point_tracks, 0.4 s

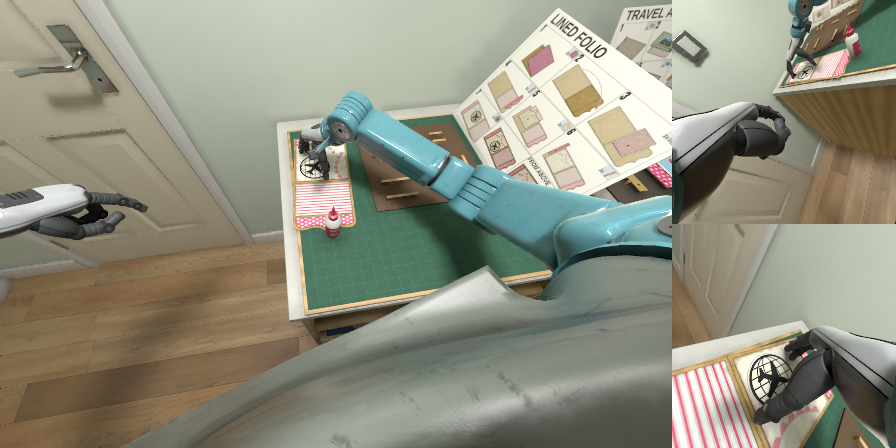R -57 -163 676, -6 53 85, -57 -71 41, 95, tips 15 -7 124, 21 107 124, 4 99 125. L -380 17 422, 2 47 88, -43 80 -42, 0, tips 32 -78 94, 29 -110 121, 5 -40 64. Base. Camera 531, 0 -50 -86
0: (313.0, 122.6, 0.574)
1: (325.6, 175.4, 0.652)
2: (302.5, 148.8, 0.699)
3: (0.015, -0.007, 0.124)
4: (0.021, 0.107, 0.124)
5: (0.004, 0.099, 0.125)
10: (28.2, 191.4, 0.316)
11: (101.6, 238.1, 0.418)
12: (111.3, 228.2, 0.427)
13: (0.032, -0.078, 0.094)
14: (0.029, -0.110, 0.121)
15: (0.005, -0.040, 0.064)
base: (0.000, 0.000, 0.000)

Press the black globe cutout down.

0: (316.3, 123.7, 0.557)
1: (330.8, 177.0, 0.635)
2: (305.5, 151.3, 0.681)
4: (0.021, 0.101, 0.125)
5: (0.004, 0.101, 0.125)
10: (28.0, 191.5, 0.316)
11: (101.4, 238.1, 0.418)
12: (111.1, 228.3, 0.427)
